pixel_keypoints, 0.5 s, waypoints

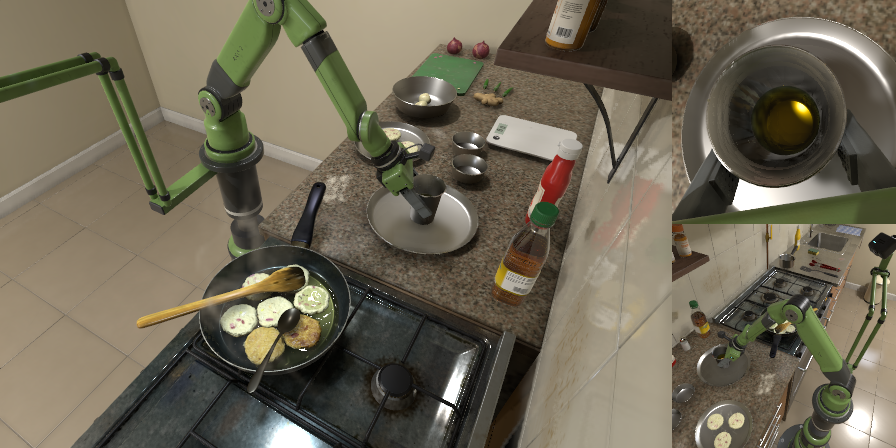R 200 -48 918, 63 60 50, -11 70 -71, 64. Camera 1561, -1 -71 -70

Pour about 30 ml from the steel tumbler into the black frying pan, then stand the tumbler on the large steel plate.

R559413499587441514589495485
